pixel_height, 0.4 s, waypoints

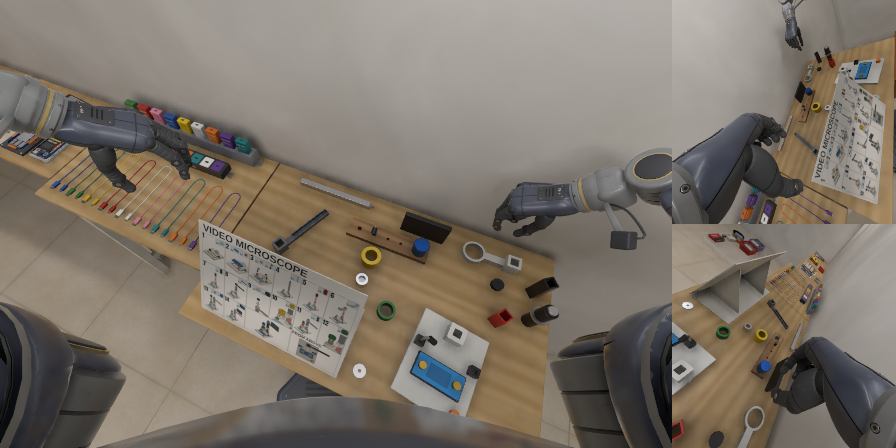R 364 551 301, 1 100 0, -93 0 36, 13, tips 15 27 124, 15 66 125, 7 44 74, -10 40 66, -21 39 60. L -290 381 302, 0 100 0, -93 0 -36, 70, tips 15 -5 125, 21 -89 126, 4 -89 125, -12 -90 122, -27 -89 109. Base. Head 0 60. Camera 854, 0 87 49, 100 0 0

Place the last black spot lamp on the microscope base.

R507228303500500500499t500500500i500500500m500500500r500500499l500500500 L154177473500500500501t500500500i500501500r500500500l500500500 B507493456 E500500
